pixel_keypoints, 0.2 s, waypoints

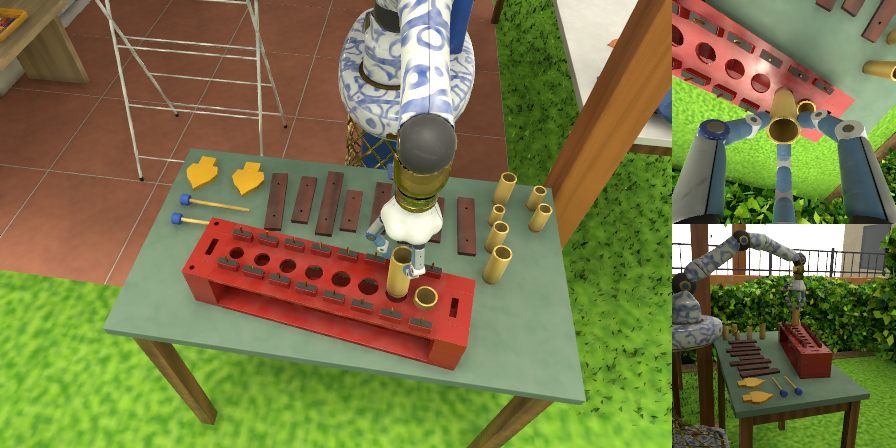R 113 53 789, 0 60 80, 96 22 -17, 35, tips 0 -26 146, 22 13 146, -21 12 146. Base. Camera 901, 0 -61 -79

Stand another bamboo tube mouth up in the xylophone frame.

R575483509554545505577554509t500508497i490494496m510494496
